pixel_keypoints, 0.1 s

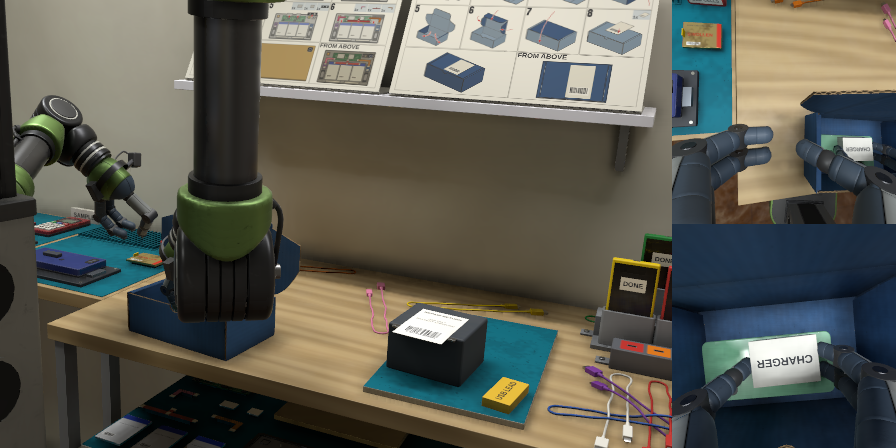R -227 157 1220, 10 88 46, 86 15 -48, 65, tips 0 -40 145, 12 41 146, -12 43 146. L -357 20 1302, 26 81 52, 84 8 -53, 22, tips 0 20 130, 12 -19 130, -12 -19 131. Base. Camera 1308, 5 -97 -24

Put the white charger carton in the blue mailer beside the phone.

R351548500346632499383648501t500499500i500501501m500501500 L273431500t500500500i500500500m500500500 B500500500
